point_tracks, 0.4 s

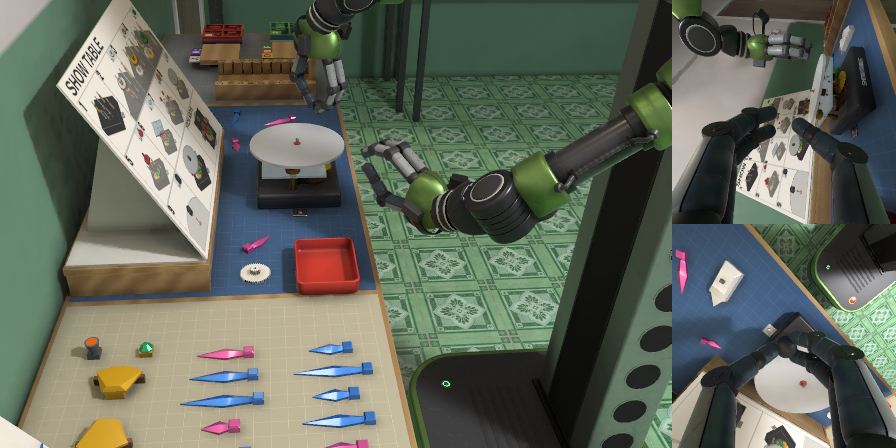R -34 -221 1227, -2 83 55, 82 33 -47, 10, tips 0 -13 143, 12 15 146, -12 12 145. L 57 -96 1041, -67 -57 49, -15 74 66, 16, tips 0 17 145, 12 -16 147, -12 -16 147. Base. Camera 625, 2 -83 -56
0: (316.4, 35.9, 1.161)
1: (309.6, 99.2, 1.234)
2: (322.8, 103.2, 1.220)
3: (0.000, -0.013, 0.143)
4: (0.012, 0.015, 0.146)
5: (-0.012, 0.012, 0.145)
10: (429.3, 203.4, 0.982)
11: (369.7, 169.7, 1.053)
12: (374.1, 150.8, 1.029)
13: (0.000, 0.017, 0.145)
14: (0.012, -0.016, 0.147)
15: (-0.012, -0.016, 0.147)
base: (0.000, 0.000, 0.000)

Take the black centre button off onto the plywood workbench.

0: (326.9, 69.0, 1.242)
1: (321.9, 127.0, 1.314)
2: (330.3, 129.8, 1.304)
3: (0.000, 0.013, 0.129)
4: (0.012, -0.011, 0.133)
5: (-0.012, -0.010, 0.135)
10: (415.1, 197.3, 1.067)
11: (361.1, 167.0, 1.138)
12: (364.8, 149.5, 1.115)
13: (0.000, 0.017, 0.146)
